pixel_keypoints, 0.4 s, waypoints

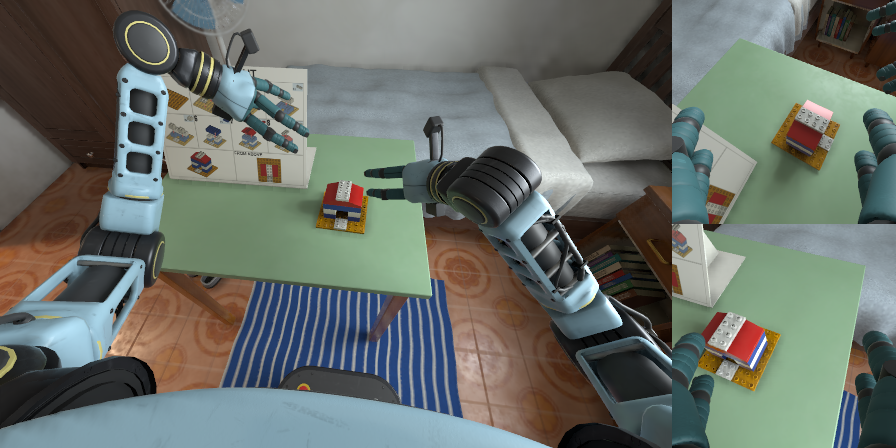R 131 -91 485, -18 -23 96, 97 -19 14, 112, tips 19 -66 131, 19 66 131, -19 66 131, -19 -66 131. L -93 -202 481, 72 16 68, 35 76 -54, 112, tips 19 66 131, 19 -66 131, -19 -66 131, -19 66 131. Base. Camera 1260, 0 -58 -82

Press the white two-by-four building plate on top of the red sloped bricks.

done
